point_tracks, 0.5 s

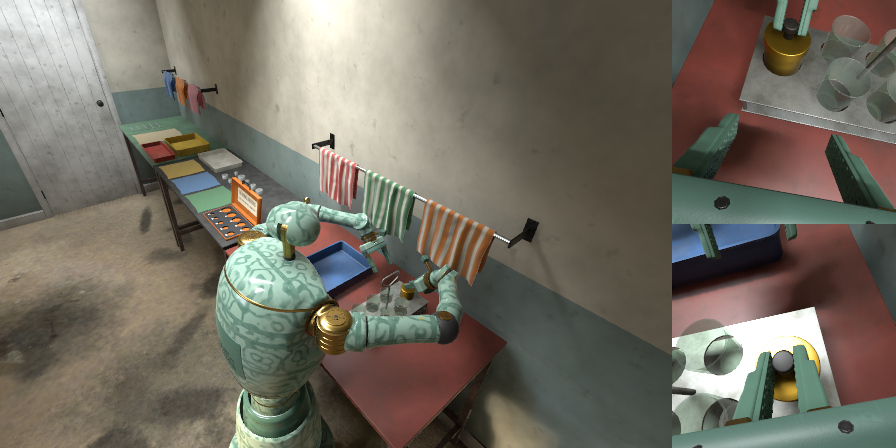R 305 253 1411, -46 29 84, 78 -33 53, 18. L 204 185 1492, 42 91 -6, -78 33 -54, 80. Base. Camera 1084, 2 -84 -55
0: (428.4, 279.7, 1.310)
1: (405.5, 285.9, 1.401)
2: (411.6, 282.0, 1.421)
10: (369.7, 240.2, 1.500)
11: (373.1, 269.6, 1.465)
12: (389.2, 260.7, 1.519)
base: (0.000, 0.000, 0.000)

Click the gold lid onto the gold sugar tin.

0: (428.2, 279.6, 1.310)
1: (403.2, 287.4, 1.394)
2: (413.6, 280.7, 1.429)
10: (369.7, 240.3, 1.500)
11: (373.1, 269.6, 1.465)
12: (389.3, 260.7, 1.519)
